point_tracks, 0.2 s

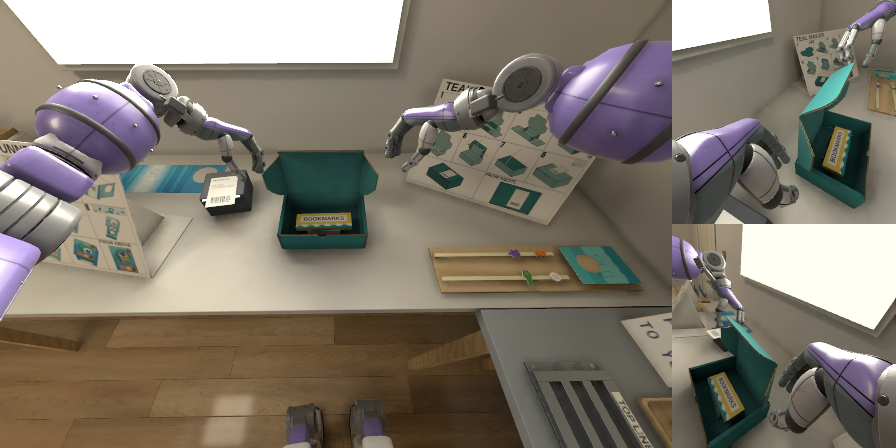R 134 -140 481, -33 65 68, -55 -72 43, 33, tips 15 23 124, 21 71 125, 4 71 126, -12 71 121. L -209 -128 550, 25 83 49, -64 53 -56, 33, tips 15 -23 124, 21 -71 126, 4 -71 125, -12 -71 122. Base. Camera 1329, 0 -59 -80
0: (432.4, 100.7, 0.399)
1: (406.0, 165.5, 0.470)
2: (389.5, 150.7, 0.493)
3: (0.015, 0.023, 0.124)
4: (0.021, 0.071, 0.125)
5: (0.004, 0.071, 0.126)
6: (-0.012, 0.071, 0.121)
10: (226.0, 118.9, 0.491)
11: (240.6, 175.2, 0.536)
12: (258.9, 166.7, 0.565)
13: (0.015, -0.023, 0.124)
14: (0.021, -0.071, 0.126)
15: (0.004, -0.071, 0.125)
16: (-0.012, -0.071, 0.122)
base: (0.000, 0.000, 0.000)

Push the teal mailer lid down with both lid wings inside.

0: (418.0, 108.6, 0.457)
1: (402.0, 168.4, 0.513)
2: (384.8, 158.0, 0.539)
3: (0.015, 0.024, 0.124)
5: (0.004, 0.072, 0.125)
6: (-0.012, 0.072, 0.121)
10: (226.0, 119.1, 0.492)
11: (240.5, 175.2, 0.536)
12: (258.9, 166.7, 0.566)
13: (0.015, -0.022, 0.124)
14: (0.021, -0.070, 0.126)
15: (0.004, -0.070, 0.125)
16: (-0.012, -0.072, 0.122)
